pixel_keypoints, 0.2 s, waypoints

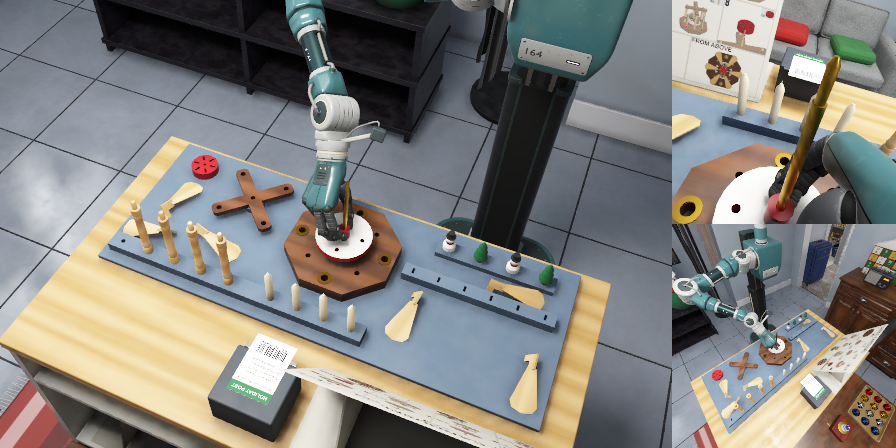R 15 10 1361, 31 76 58, -53 64 -56, 16, tips 15 31 124, 23 62 125, 6 62 124, -10 43 56, -22 42 51. Base. Camera 1948, 1 -63 -78

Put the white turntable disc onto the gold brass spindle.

R488436503510503499505514506t501521493i498491497m500491497r500500500l501499500 B500500500
